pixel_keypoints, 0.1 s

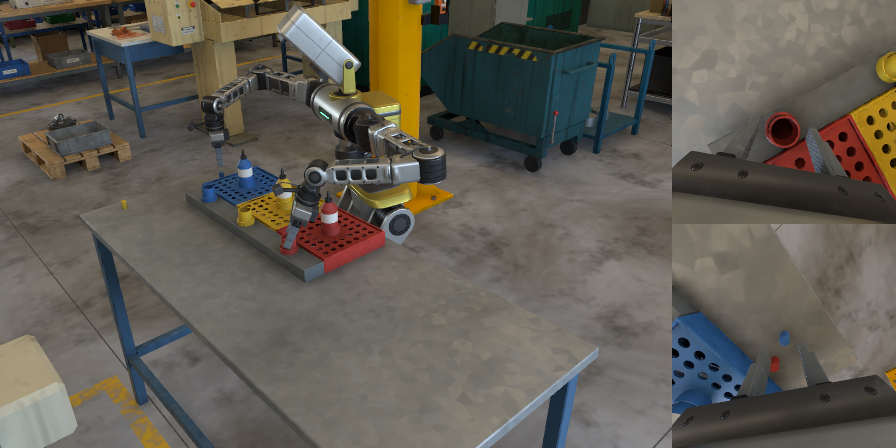R -423 -231 2218, 4 88 47, -25 -45 86, 40. L -129 36 1680, -39 81 44, 1 -47 88, 64. Base. Camera 904, -4 -88 -47

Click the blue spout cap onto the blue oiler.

R379360502 L469451492455494492452516492
